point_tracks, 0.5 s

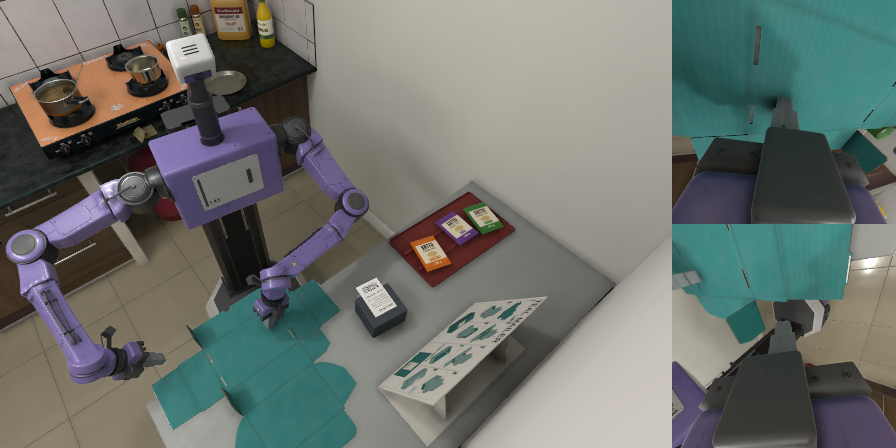R -499 381 1177, 46 23 86, -64 76 14, 0. L -208 307 1288, -20 74 64, -74 32 -59, 0. Base. Camera 1215, -1 -62 -78
0: (119.8, 360.3, 1.075)
1: (160.3, 355.4, 1.176)
2: (156.2, 360.5, 1.179)
10: (271.4, 298.2, 1.211)
11: (264.9, 323.9, 1.282)
12: (270.3, 320.9, 1.294)
base: (0.000, 0.000, 0.000)

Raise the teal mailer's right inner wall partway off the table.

0: (104.6, 400.0, 1.076)
1: (146.2, 391.8, 1.178)
2: (142.1, 396.7, 1.181)
10: (271.9, 301.3, 1.223)
11: (265.6, 326.3, 1.295)
12: (271.0, 323.3, 1.307)
